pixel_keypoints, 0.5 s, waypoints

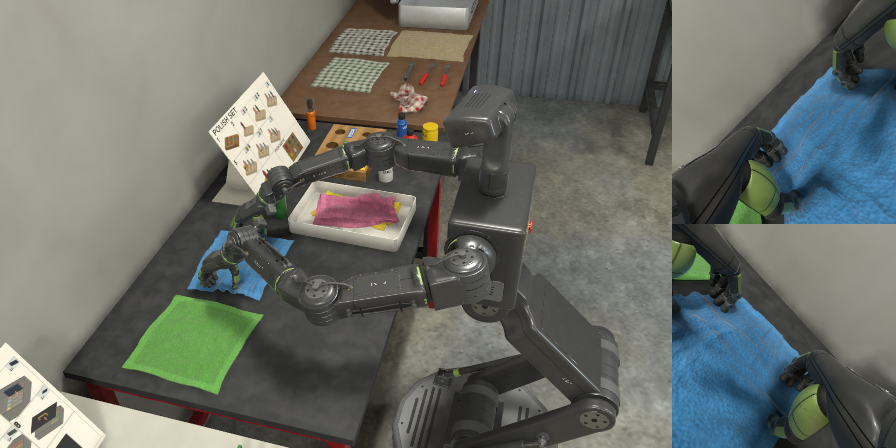R -251 41 1910, 4 78 62, -100 1 5, 47, tips 15 16 124, 21 78 125, 4 79 125, -13 79 121, -28 81 110. L -304 158 1766, 5 78 62, 88 25 -40, 51, tips 15 -16 124, 21 -85 125, 4 -80 125, -13 -79 122, -28 -81 109. Base. Camera 1206, -6 -79 -61

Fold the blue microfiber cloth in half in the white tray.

R410473501422521502408521501t501516498i500491499m500495499r500492500l500492500 L383537502400592502380582500t500495500i500508500m500502500r500502500l500503500 B500500500
